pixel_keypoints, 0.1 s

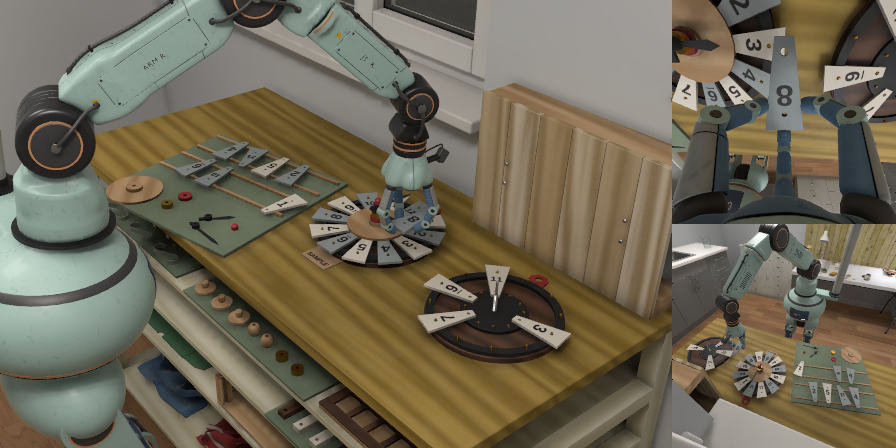R 126 -3 1669, -3 85 52, 18 52 -84, 39, tips 0 -27 146, 25 14 146, -23 13 146. Base. Camera 974, 0 -86 -51

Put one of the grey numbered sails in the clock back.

R583432474579509471575527478t500510496i488492495m512493495 B500500500
